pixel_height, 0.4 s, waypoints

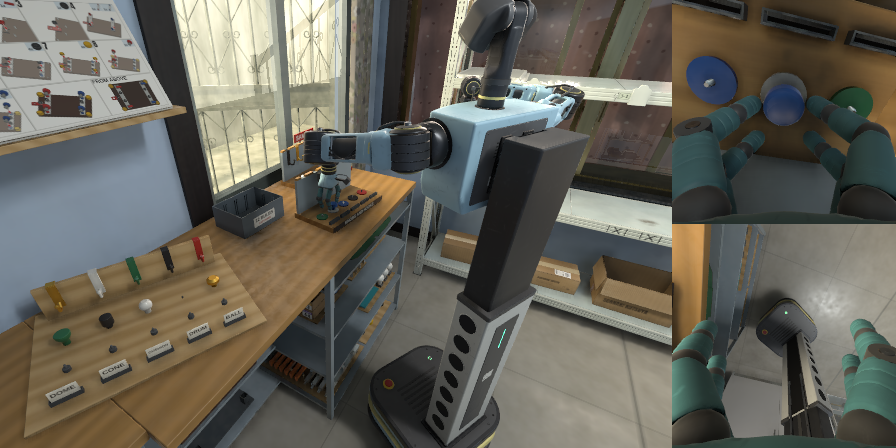R 479 405 1245, 0 100 0, 98 0 -20, 112, tips 19 -66 131, 19 66 131, -19 66 131, -19 -66 131. L -26 620 1186, 0 100 0, -44 0 -90, 38, tips 19 27 131, 19 -28 131, -19 -27 131, -19 27 131. Base. Camera 676, 0 52 86, 100 0 0

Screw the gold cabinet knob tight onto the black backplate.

R458147270501500500500i500500500m500500500r500500500 L328202056500500500490t500494500i500505500m500505500r500494500 B500500500
